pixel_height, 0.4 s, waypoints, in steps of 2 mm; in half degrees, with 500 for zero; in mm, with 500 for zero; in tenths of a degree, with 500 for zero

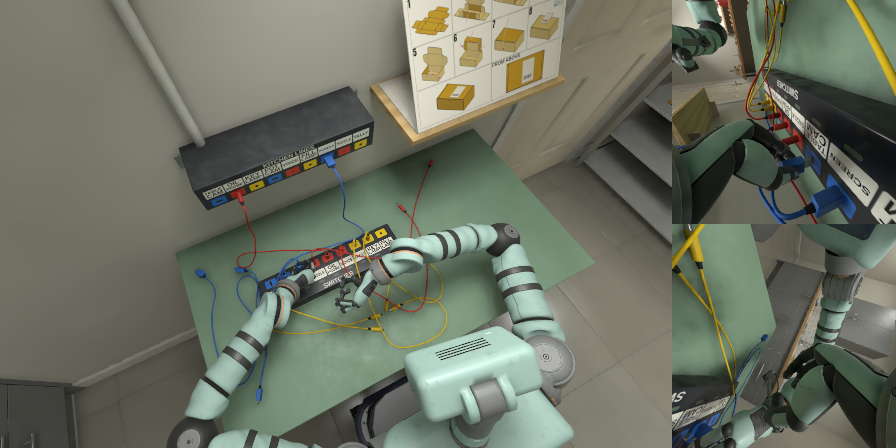R -25 836 245, -84 50 22, -25 0 -97, 13, tips 14 21 91, 14 57 92, 5 36 62. L -135 917 342, -31 66 68, -91 -1 -41, 6, tips 11 -30 104, 18 -48 105, 3 -50 105. Base. Camera 1806, -3 88 47, 100 3 0

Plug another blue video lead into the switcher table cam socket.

R336292485500500500501t500500500i500500500m500500499 L299268443503495492494t506469484i499521489m501511495
